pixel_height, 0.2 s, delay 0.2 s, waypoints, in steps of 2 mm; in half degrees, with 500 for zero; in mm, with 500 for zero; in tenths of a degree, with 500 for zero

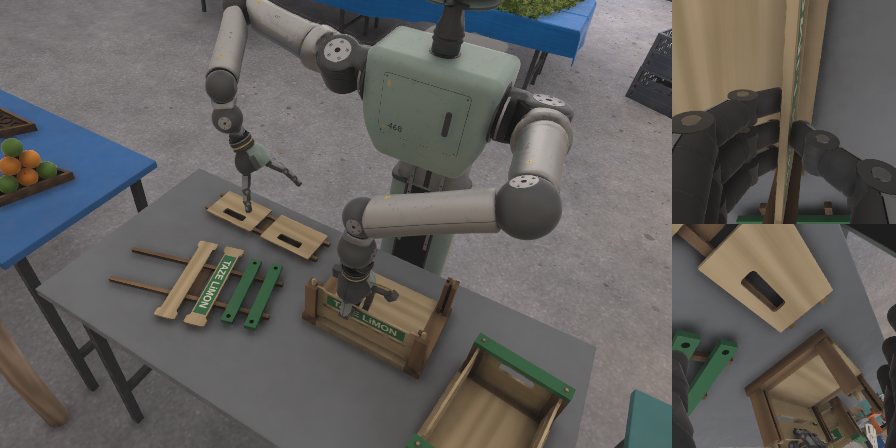R -124 860 1009, 45 88 -16, 82 -34 46, 126, tips 0 -76 145, 23 74 147, 0 74 147, -23 74 147. L 96 908 673, 7 99 14, -51 15 -85, 0, tips 0 11 143, 23 -7 146, 0 -7 146, -23 -6 146. Base. Camera 1827, 4 69 72, 100 -6 0

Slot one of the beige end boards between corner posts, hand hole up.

R258190469499458539500t500501500i500500500m500499500r500500500 L354308457499501499500t500477486i500514493m500513494r500515493 B500501500
